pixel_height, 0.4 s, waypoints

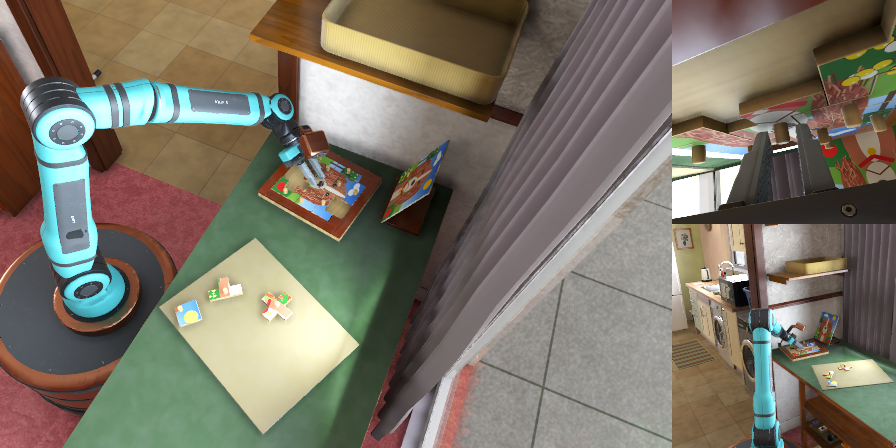R 40 1196 911, 57 65 -51, 67 0 74, 22. Camera 1239, 7 84 53, 100 -8 0

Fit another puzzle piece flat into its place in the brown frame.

R311172085500511500500
